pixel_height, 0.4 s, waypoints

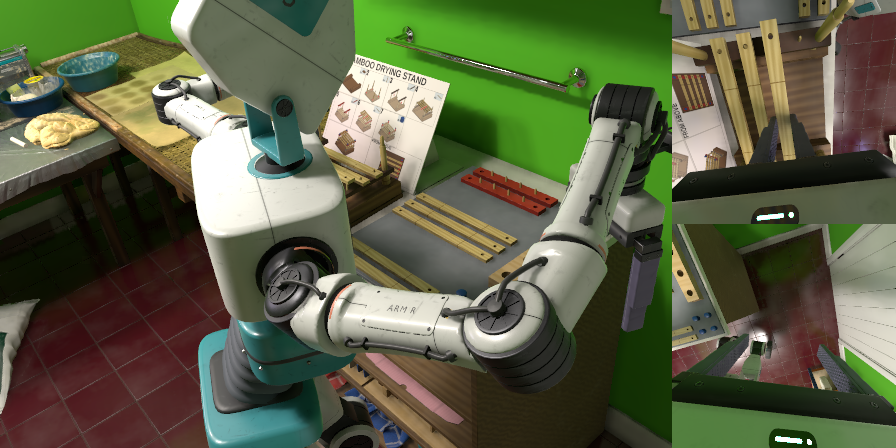R 283 604 670, 0 100 0, 24 0 -97, 128. L -166 792 1477, 0 100 0, -76 0 -65, 23. Base. Camera 923, -7 56 83, 99 13 0

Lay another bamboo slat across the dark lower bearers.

R600287319 L312163117501500501477
